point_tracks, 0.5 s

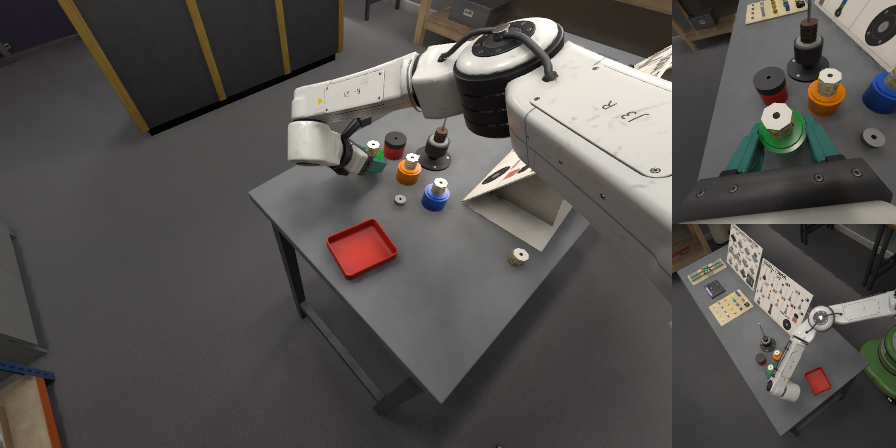R 87 -159 731, 62 -6 78, 63 62 -46, 55. Base. Head -36 54. Camera 545, 0 -59 -81
0: (340.9, 151.8, 0.637)
1: (360.2, 150.4, 0.748)
2: (381.1, 166.3, 0.714)
base: (0.000, 0.000, 0.000)
head: (-0.627, 0.943)

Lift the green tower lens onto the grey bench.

0: (340.8, 156.9, 0.649)
1: (360.8, 155.5, 0.758)
2: (379.2, 169.8, 0.727)
head: (-0.626, 0.943)
